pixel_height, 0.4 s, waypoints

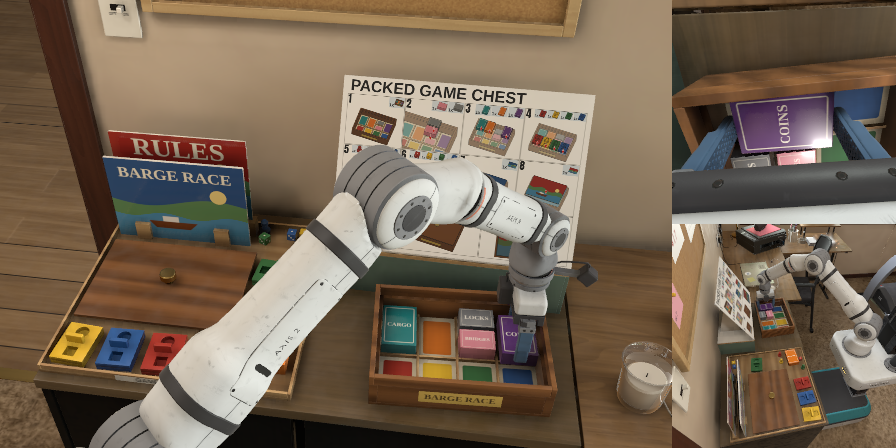R 302 962 868, -1 100 -5, -10 -5 -99, 90. Base. Camera 1007, 0 64 77, 100 0 0

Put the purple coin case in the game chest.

R517335039500500500515 B500500500
